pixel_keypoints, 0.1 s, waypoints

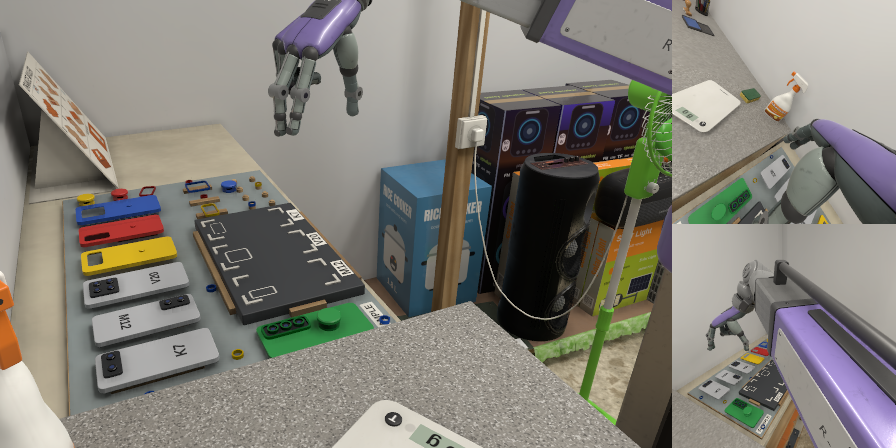R -17 -128 655, 0 89 45, -66 34 -67, 93, tips 15 -10 122, 24 103 119, 6 105 123, -9 32 79, -18 32 71. Base. Camera 526, 0 -89 -45

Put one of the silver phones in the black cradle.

R475180509509326508443356509t500500500i500500500m499500500r500500500l501500500 B508465525
